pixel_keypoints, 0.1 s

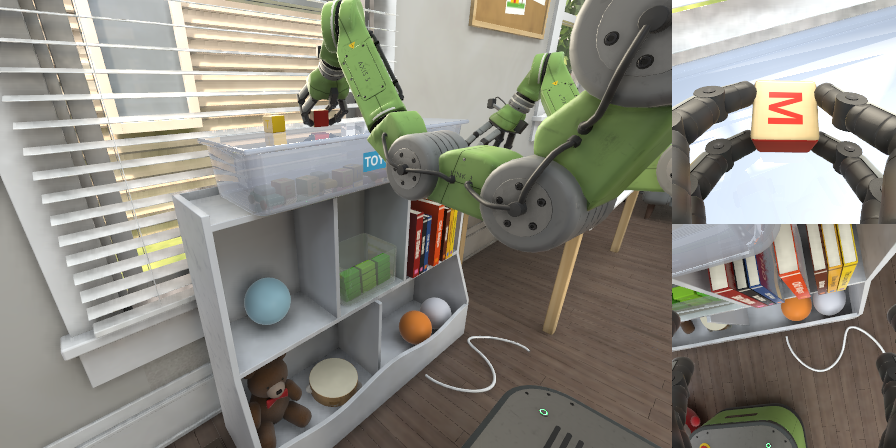R 435 -208 949, -36 70 62, 85 -3 53, 126, tips 18 -74 147, 18 74 147, -18 74 147, -18 -74 147. L -42 -274 804, -22 33 92, 95 -15 28, 35, tips 18 26 146, 18 -25 146, -18 -25 146, -18 26 146. Camera 970, -3 -93 -38

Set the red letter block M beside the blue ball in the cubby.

R671341500i500500500m500500500 L494265468491321470476322474t500485495i500521493m500521493r500478493
